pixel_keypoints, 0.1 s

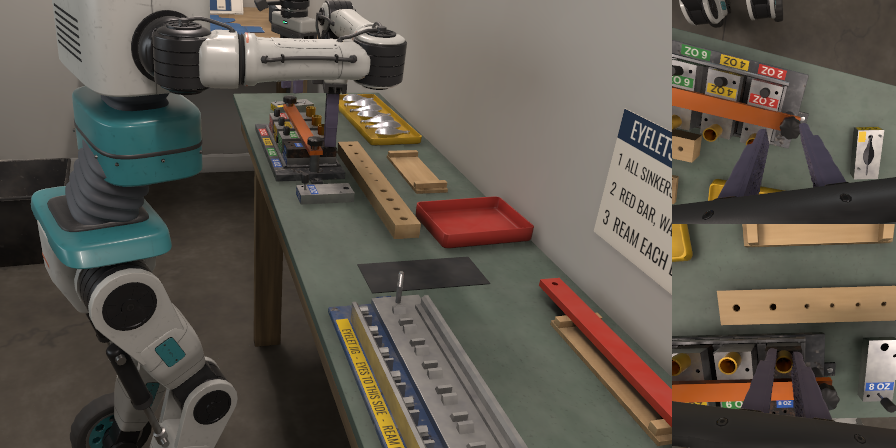R -13 -186 1494, -6 89 44, 6 45 -89, 20. L -107 -338 1673, -6 89 45, -58 -39 71, 42. Base. Camera 566, 6 -89 -44

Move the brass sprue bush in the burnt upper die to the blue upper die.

R496288499492367492495371505 L457218500 B500500500
